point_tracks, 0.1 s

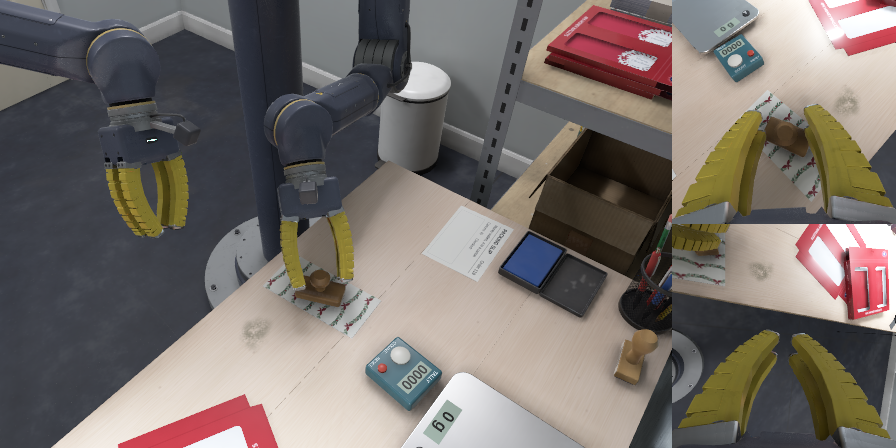R -253 8 796, 14 96 25, -58 29 -76, 15. L -22 87 845, 15 99 2, -98 15 -15, 52. Camera 1434, 0 -70 -71
0: (140.2, 145.8, 0.766)
1: (169.2, 224.9, 0.810)
2: (149.2, 232.0, 0.783)
10: (308.9, 202.3, 0.843)
11: (297.5, 283.8, 0.840)
12: (343.9, 275.9, 0.851)

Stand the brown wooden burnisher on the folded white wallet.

0: (140.2, 145.9, 0.766)
1: (168.9, 225.0, 0.809)
2: (149.5, 232.0, 0.783)
10: (307.7, 191.6, 0.836)
11: (296.4, 273.8, 0.832)
12: (342.8, 266.0, 0.843)
